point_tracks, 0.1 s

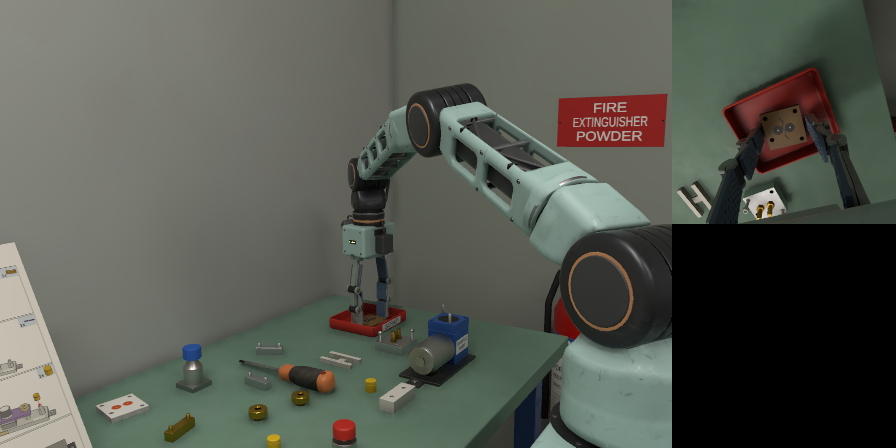R 69 179 1214, 3 99 17, 71 -13 70, 64. Base. Camera 402, -2 -99 -16
0: (368.1, 253.1, 1.194)
1: (355.0, 315.8, 1.184)
2: (382.5, 306.0, 1.243)
base: (0.000, 0.000, 0.000)

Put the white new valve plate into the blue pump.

0: (368.1, 251.7, 1.193)
1: (354.0, 314.7, 1.182)
2: (383.4, 304.3, 1.244)
